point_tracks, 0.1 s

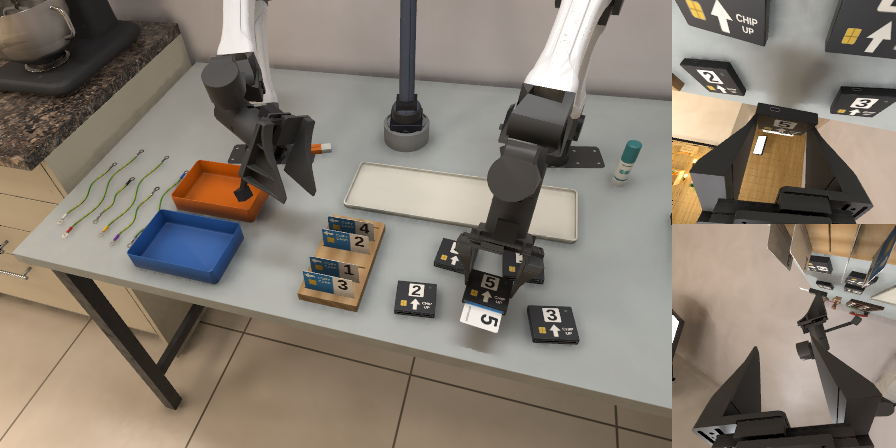R -64 -49 782, 71 59 -39, 60 -21 77, 68. L 234 91 750, -19 95 23, 92 26 -30, 64. Camera 692, -10 -68 -72
0: (246.6, 151.2, 0.828)
1: (275.6, 196.5, 0.748)
2: (312.4, 187.7, 0.816)
10: (510.6, 206.9, 0.723)
11: (517.4, 291.2, 0.737)
12: (461.4, 274.9, 0.763)

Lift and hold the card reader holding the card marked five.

0: (248.3, 154.9, 0.821)
1: (283.3, 197.9, 0.742)
2: (315.0, 192.0, 0.814)
10: (508.5, 198.8, 0.714)
11: (504.6, 282.8, 0.734)
12: (456.5, 264.6, 0.757)
